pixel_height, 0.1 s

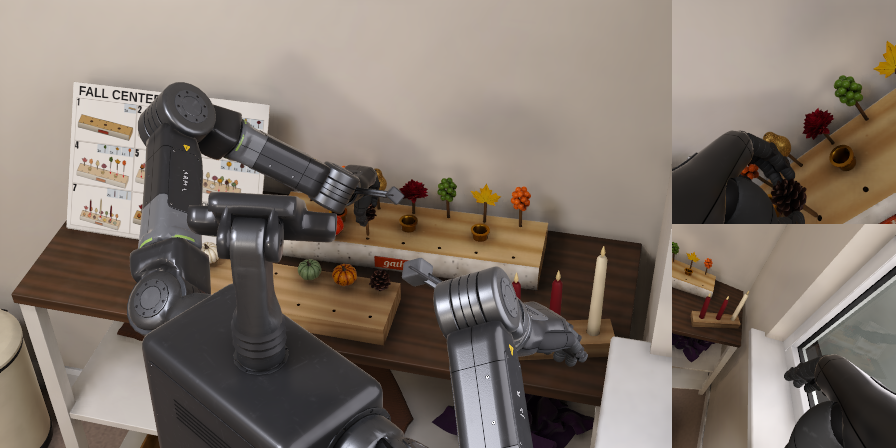R 162 987 907, 0 100 0, 72 0 69, 96, tips 15 -12 123, 21 106 124, 4 106 125, -13 107 122, -28 104 102. L -19 1318 1644, 6 97 24, -25 24 -94, 31, tips 15 -22 124, 24 -68 125, 6 -68 125, -10 -43 56, -22 -42 51. Base. Camera 1446, -4 63 77, 100 6 0

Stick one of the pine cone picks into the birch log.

R520374460t500500500i500500500r500500500 L365210124500500500485t501491498i499505499m500503499r500500500l500500500 B500500500
